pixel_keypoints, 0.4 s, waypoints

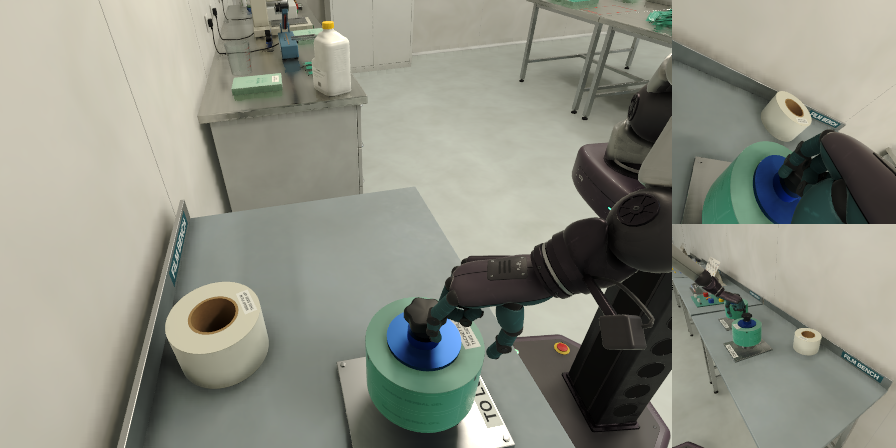R 154 142 517, -10 77 63, -95 -27 18, 38, tips 15 6 124, 18 76 125, 7 43 74, -10 40 66, -21 39 59. Base. Camera 637, -6 -80 -59

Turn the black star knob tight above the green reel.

R627543557625654549575633545t500499500i499516499m500500500l499500500 B500500499
